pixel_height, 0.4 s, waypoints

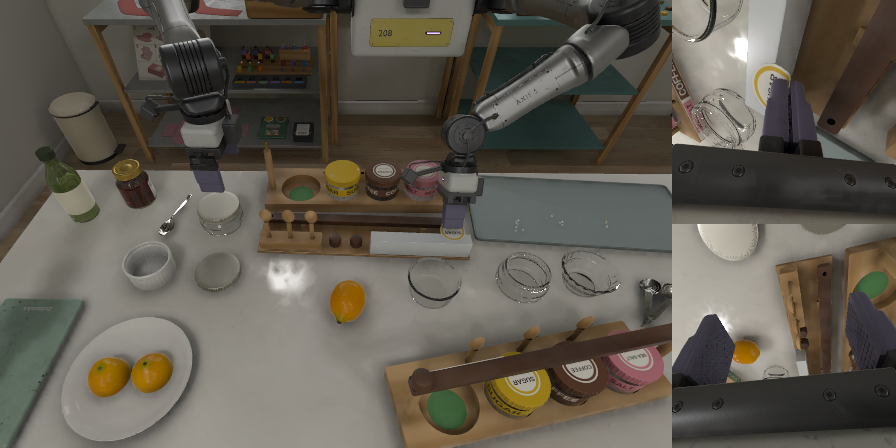R -204 433 536, 0 100 0, 6 0 100, 94. L 233 583 539, -2 86 -50, 4 50 86, 0. Base. Camera 646, 0 74 68, 100 1 0

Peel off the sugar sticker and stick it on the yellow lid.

R219164213 L451221063500500500501 B500500500
